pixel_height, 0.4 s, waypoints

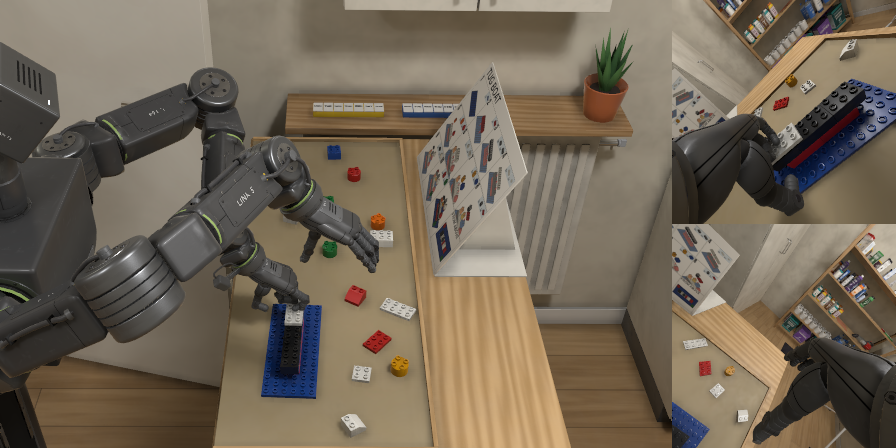R 14 841 943, 0 100 0, 100 0 -1, 81, tips 13 -10 103, 18 89 104, 3 90 105, -11 90 102, -24 88 86. L -89 1114 1096, 1 100 0, -100 1 4, 27, tips 13 -12 90, 13 -67 89, 6 -36 62, -9 -34 55, -19 -33 48. Base. Camera 1172, 1 64 77, 100 -1 0

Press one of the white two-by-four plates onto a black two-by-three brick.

R337256331 L279317042500500501501t500500500i499500503m500500500r500500501l501500503 B500500500
